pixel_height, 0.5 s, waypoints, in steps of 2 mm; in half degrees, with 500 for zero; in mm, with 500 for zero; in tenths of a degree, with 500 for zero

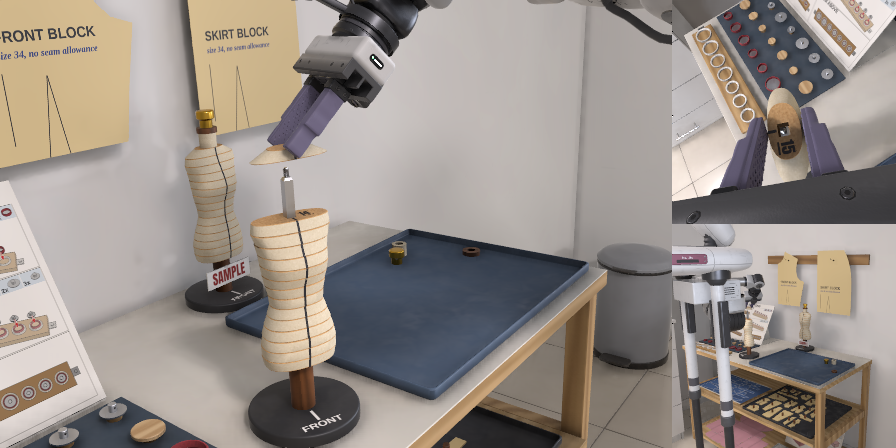R -56 130 710, -62 71 -34, -49 0 87, 30. Base. Camera 1213, -2 30 95, 100 5 0

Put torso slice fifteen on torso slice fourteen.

R287145539499500500497 B500500500
